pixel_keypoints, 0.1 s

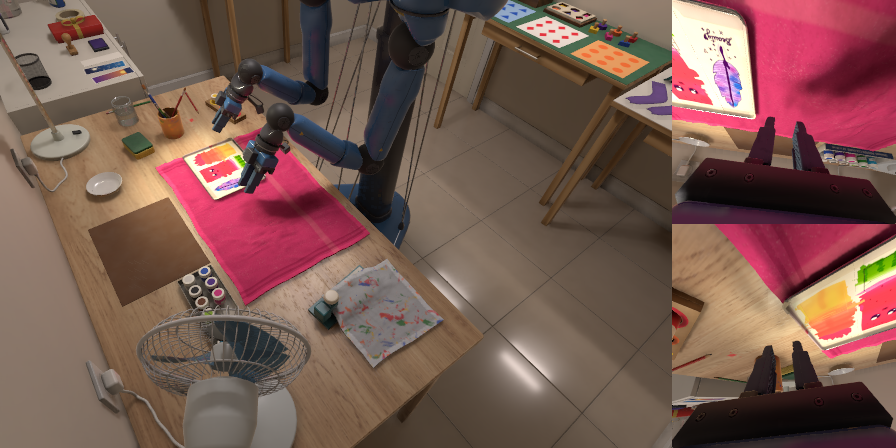R -397 -331 1352, -61 60 52, 22 75 -62, 26. L -258 -111 1166, -49 78 40, 60 63 -50, 27. Base. Camera 1656, 5 -64 -76

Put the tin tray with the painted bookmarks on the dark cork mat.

R393314496376352492379364493 L425386515410443516405432512 B500500500
